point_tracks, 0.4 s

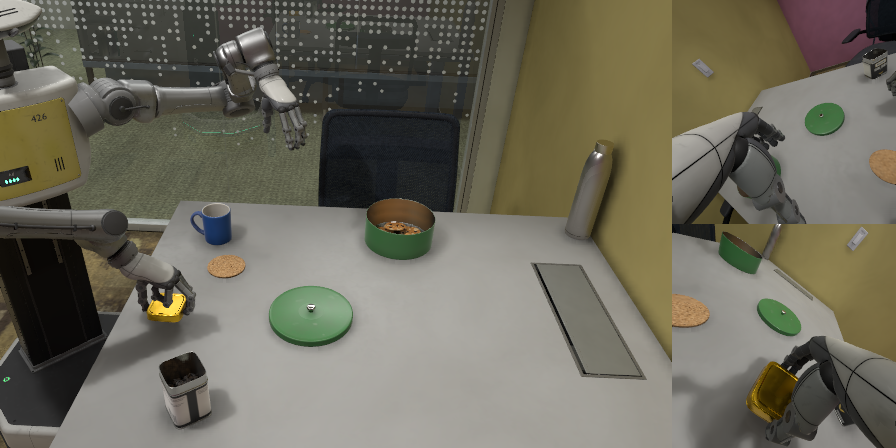R -378 182 1249, -1 84 54, 100 5 -6, 76, tips 11 5 134, 26 97 135, 7 97 135, -11 45 61. L -148 -225 1441, -4 84 53, -68 -41 60, 104, tips 9 10 133, 25 -112 135, 7 -113 135, -11 -113 131. Camera 906, 3 -84 -53
0: (157.2, 261.1, 1.185)
1: (144.7, 303.3, 1.252)
2: (187.0, 305.8, 1.247)
3: (0.011, 0.005, 0.134)
4: (0.026, 0.097, 0.135)
5: (0.007, 0.097, 0.135)
6: (-0.011, 0.045, 0.061)
10: (276.7, 90.4, 1.377)
11: (263.1, 128.2, 1.478)
12: (293.0, 143.4, 1.404)
13: (0.009, 0.010, 0.133)
14: (0.025, -0.112, 0.135)
15: (0.007, -0.113, 0.135)
16: (-0.011, -0.113, 0.131)

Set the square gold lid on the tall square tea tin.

0: (147.3, 249.5, 1.099)
1: (140.0, 293.0, 1.173)
2: (174.2, 301.0, 1.152)
3: (0.012, 0.027, 0.133)
4: (0.025, 0.088, 0.136)
5: (0.007, 0.085, 0.134)
6: (-0.011, 0.046, 0.060)
10: (276.7, 90.4, 1.377)
11: (263.1, 128.3, 1.478)
12: (293.1, 143.4, 1.404)
